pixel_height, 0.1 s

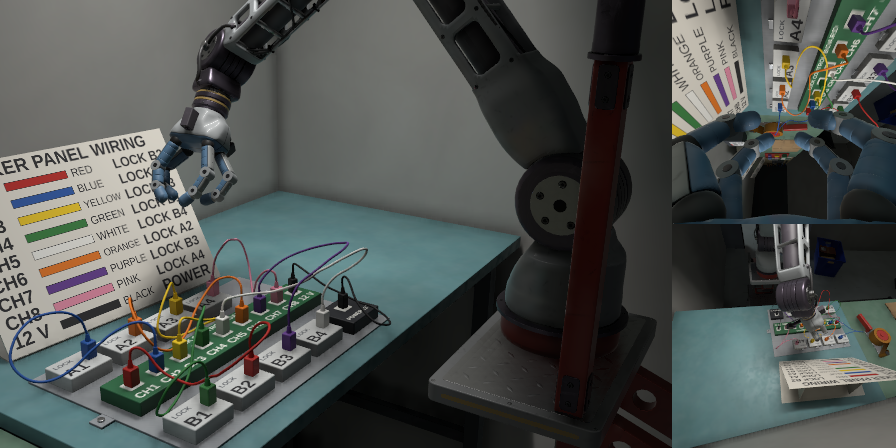R -240 338 1143, -25 81 -53, 90 0 -43, 45, tips 18 -30 130, 18 31 129, -18 20 147, -18 -20 146. Base. Camera 533, 0 31 95, 100 -1 0

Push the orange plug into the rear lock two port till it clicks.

R184192203500500500500t500500500i500500500m500500499r500500500 B500500500
